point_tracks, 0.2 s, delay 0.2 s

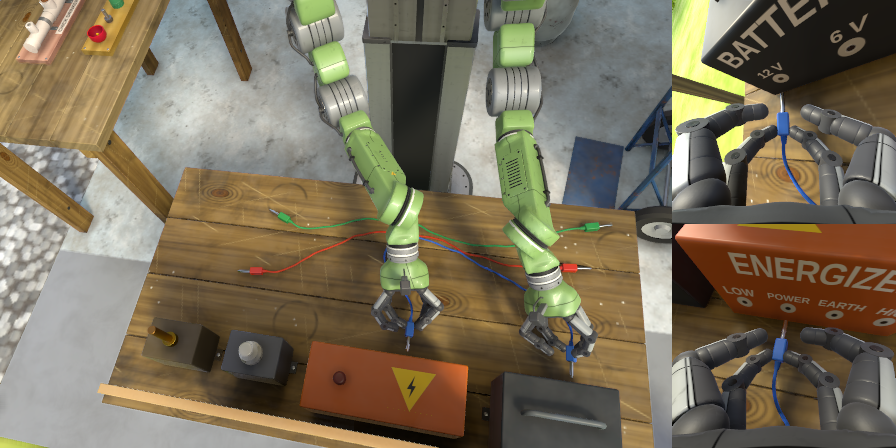R 142 206 968, 10 95 29, -99 7 10, 32, tips 18 -23 131, 18 24 130, -18 6 145, -18 -21 149. L 440 242 921, 37 90 23, -70 10 71, 31, tips 18 24 131, 18 -23 130, -18 -14 148, -18 13 148. Base. Camera 1041, -12 -43 -90
0: (402.8, 270.6, 0.933)
1: (419.1, 325.2, 0.965)
2: (393.2, 326.5, 0.970)
3: (0.018, -0.023, 0.131)
4: (0.018, 0.024, 0.130)
5: (-0.018, 0.006, 0.145)
6: (-0.018, -0.021, 0.149)
10: (549.0, 295.4, 0.893)
11: (552.2, 348.8, 0.939)
12: (580.1, 351.0, 0.903)
13: (0.018, 0.024, 0.131)
14: (0.018, -0.023, 0.130)
15: (-0.018, -0.014, 0.148)
16: (-0.018, 0.013, 0.148)
base: (0.000, 0.000, 0.000)

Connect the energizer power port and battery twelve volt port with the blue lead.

0: (400.2, 284.1, 0.922)
1: (417.7, 338.4, 0.955)
2: (391.3, 340.2, 0.960)
3: (0.018, -0.024, 0.130)
5: (-0.018, -0.009, 0.137)
6: (-0.018, -0.007, 0.145)
10: (547.7, 309.7, 0.884)
11: (551.3, 363.4, 0.928)
12: (579.6, 365.9, 0.892)
13: (0.018, 0.023, 0.131)
14: (0.018, -0.024, 0.131)
15: (-0.018, 0.000, 0.143)
16: (-0.018, -0.001, 0.142)
